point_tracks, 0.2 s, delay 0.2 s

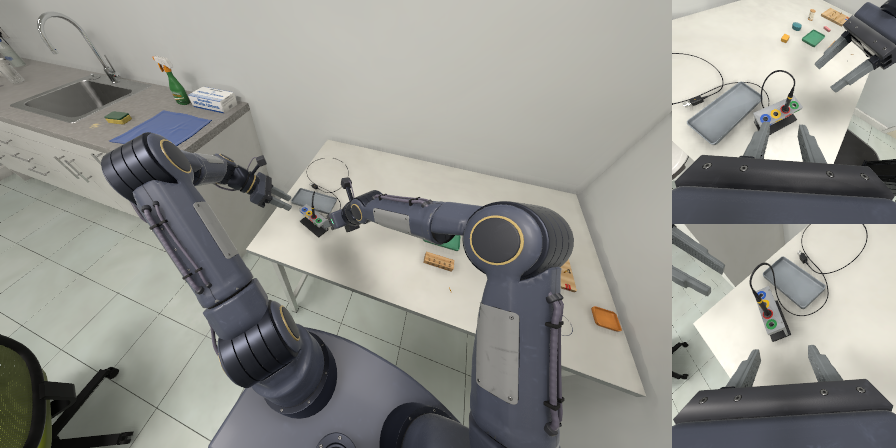R 1 -10 776, -35 14 93, 87 -33 38, 68. L -167 -75 804, 74 37 56, 17 70 -69, 40. Camera 735, 0 -62 -78
0: (350.5, 213.4, 0.665)
1: (323.6, 224.2, 0.759)
2: (346.7, 215.7, 0.793)
10: (253.4, 184.9, 0.737)
11: (286.5, 206.9, 0.783)
12: (286.0, 195.7, 0.825)

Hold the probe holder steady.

0: (344.5, 217.8, 0.715)
1: (316.8, 227.3, 0.800)
2: (335.3, 213.9, 0.839)
10: (258.8, 189.0, 0.775)
11: (290.9, 209.6, 0.802)
12: (293.6, 197.2, 0.840)
